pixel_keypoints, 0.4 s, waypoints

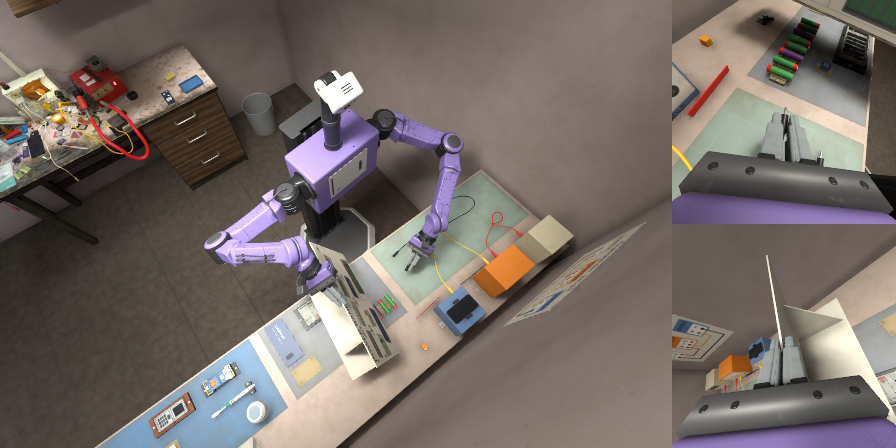R 15 227 970, 64 72 26, -76 56 33, 7. L 297 170 1325, -43 84 33, -79 -53 30, 10. Base. Camera 1363, -5 -43 -90

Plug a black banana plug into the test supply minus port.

R478570500506610501502613498 L615489515605530506610531511 B500500500
